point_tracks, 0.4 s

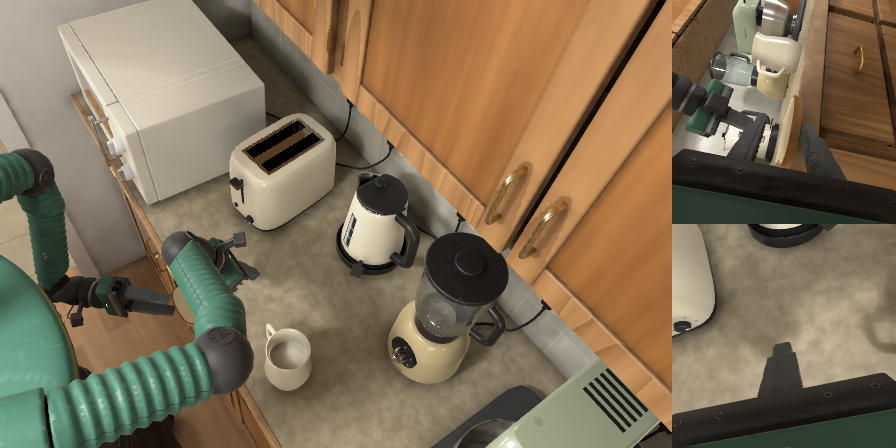R -193 115 1243, 37 25 89, 59 68 -43, 0. L -388 185 1232, 99 15 -2, -7 59 80, 46. Camera 2091, 8 -59 -81
0: (222.2, 263.2, 1.135)
1: (249.0, 269.6, 1.247)
2: (253.5, 275.9, 1.238)
10: (114.0, 295.7, 1.235)
11: (168.0, 310.4, 1.259)
12: (162.7, 296.8, 1.206)

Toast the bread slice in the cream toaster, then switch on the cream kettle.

0: (266.1, 266.5, 1.119)
1: (289.9, 268.9, 1.231)
2: (295.5, 275.1, 1.223)
10: (115.0, 296.1, 1.235)
11: (169.0, 310.8, 1.259)
12: (163.8, 297.2, 1.206)
